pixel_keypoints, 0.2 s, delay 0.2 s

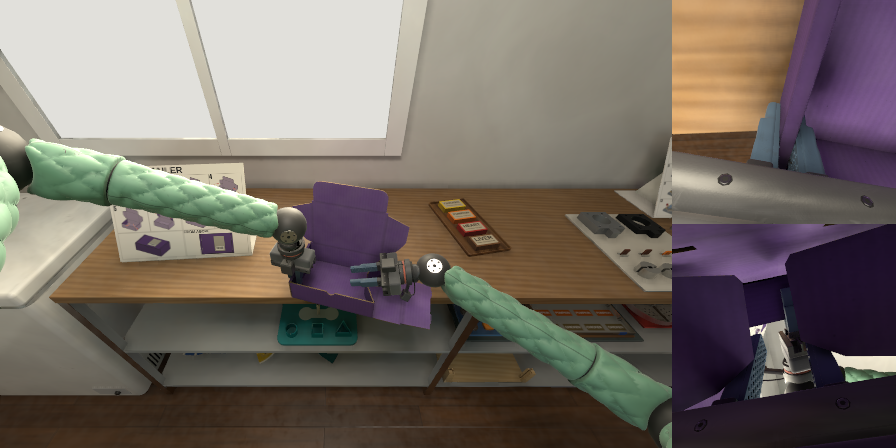R 53 145 742, -97 11 20, -8 67 -74, 35. L -115 163 771, 0 77 64, 96 18 -21, 9. Base. Head 0 40. Camera 1480, 0 -76 -65

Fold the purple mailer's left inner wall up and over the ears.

R580570461534570449535580484 L457545513463588513457586511 B500500500 E501500
